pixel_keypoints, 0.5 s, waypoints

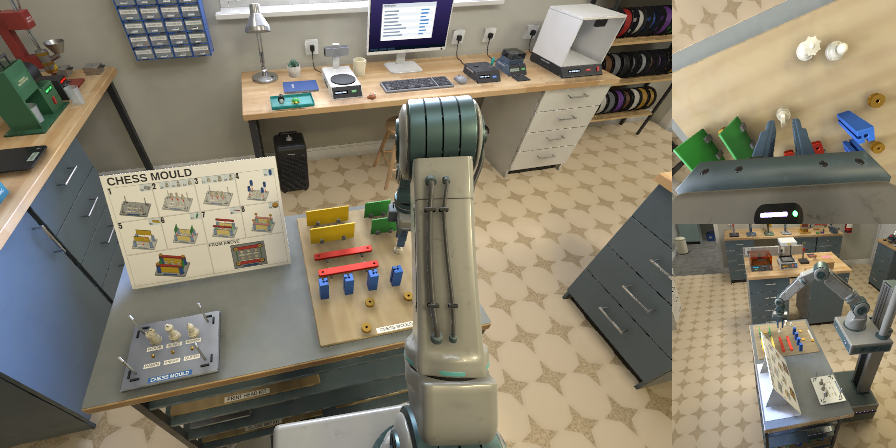R 180 40 922, 0 71 71, -5 71 -71, 24. Base. Camera 747, 0 -71 -71

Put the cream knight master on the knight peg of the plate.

R568483522
